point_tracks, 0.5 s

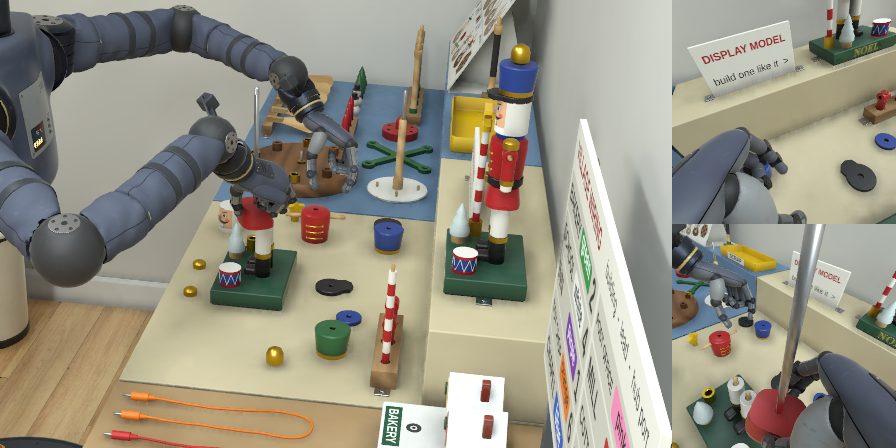R -131 -27 1841, -22 61 76, 93 -10 34, 41, tips 15 18 124, 23 73 125, 6 74 125, -10 42 56, -22 42 51. L -10 -73 2064, -12 99 -1, -99 -11 12, 27, tips 15 -18 124, 15 -76 125, 6 -44 74, -10 -40 66, -21 -39 59. Base. Camera 953, 5 -90 -42
0: (268.1, 159.2, 1.749)
1: (237.9, 208.5, 1.831)
2: (273.2, 205.1, 1.851)
3: (0.015, 0.018, 0.124)
4: (0.023, 0.073, 0.125)
5: (0.006, 0.074, 0.125)
6: (-0.010, 0.042, 0.056)
7: (-0.022, 0.042, 0.051)
10: (337.2, 118.8, 2.065)
11: (317.1, 182.0, 2.067)
12: (342.2, 184.8, 2.061)
13: (0.015, -0.018, 0.124)
14: (0.015, -0.076, 0.125)
15: (0.006, -0.044, 0.074)
16: (-0.010, -0.040, 0.066)
17: (-0.021, -0.039, 0.059)
base: (0.000, 0.000, 0.000)

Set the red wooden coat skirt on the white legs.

0: (265.5, 139.9, 1.806)
1: (252.6, 185.9, 1.901)
2: (279.6, 187.7, 1.901)
3: (0.016, 0.039, 0.120)
4: (0.022, 0.063, 0.123)
5: (0.005, 0.064, 0.122)
7: (-0.022, 0.041, 0.052)
10: (337.1, 118.8, 2.065)
11: (317.0, 182.1, 2.067)
12: (342.3, 184.9, 2.061)
14: (0.015, -0.075, 0.125)
15: (0.006, -0.044, 0.073)
